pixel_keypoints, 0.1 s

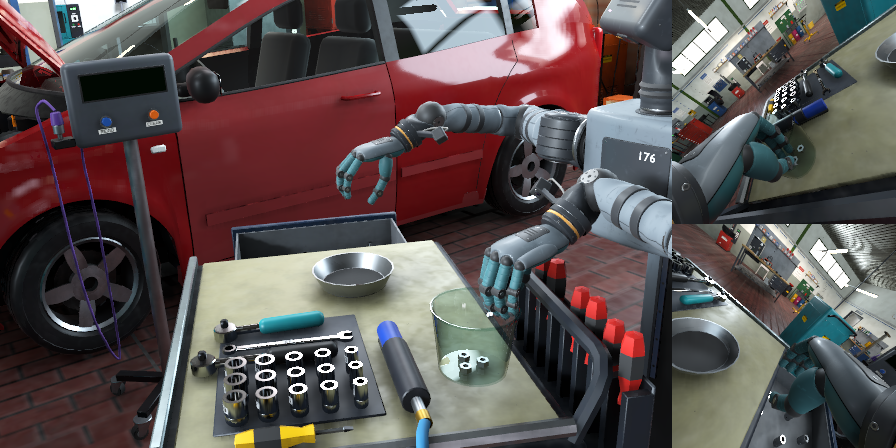R 50 -60 1399, -30 93 22, -91 -20 -37, 41, tips 15 19 124, 21 75 125, 4 75 125, -13 76 122, -27 77 109. L 239 120 998, -20 95 24, 92 10 38, 1, tips 16 -37 124, 21 -56 125, 4 -51 124, -12 -50 122, -28 -52 109. Camera 687, -6 -94 -34

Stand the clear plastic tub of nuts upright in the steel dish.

R541373500537460501509451499t500500500i500499500m500500500r500499500l500500500 L681496497664611496654610498t500488497i500507498m500502499r500501500l501501500
